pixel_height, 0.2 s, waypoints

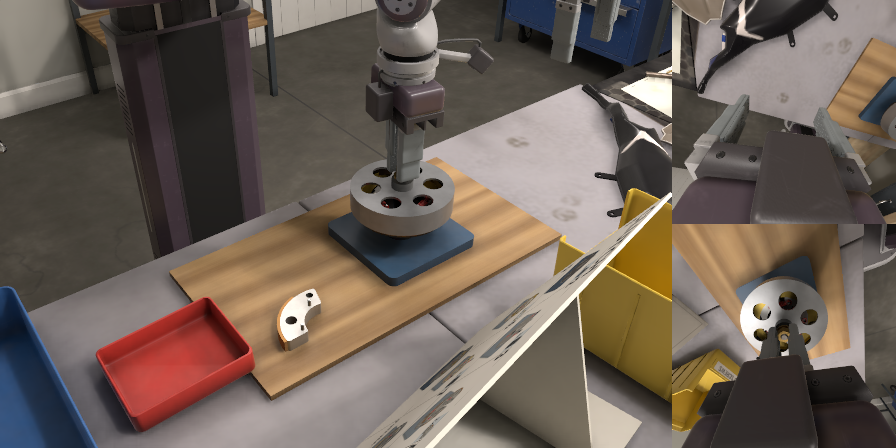R 76 473 746, 0 100 0, -40 0 92, 16. L 346 404 961, 1 100 0, -73 1 -68, 94. Base. Camera 596, -1 60 80, 100 2 0

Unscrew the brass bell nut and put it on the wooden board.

R402164124500493500484 L581040193 B500500500
